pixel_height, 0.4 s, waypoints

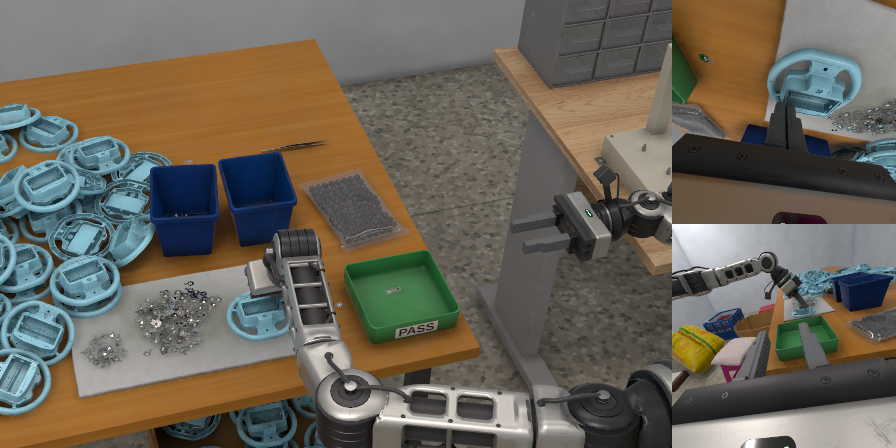R 334 1170 1296, -96 0 -29, -29 0 96, 38. L -53 1258 1250, -15 87 48, -95 0 -30, 1. Camera 1304, 2 66 75, 100 -3 0

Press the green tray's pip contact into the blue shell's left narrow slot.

L276290046500500500499
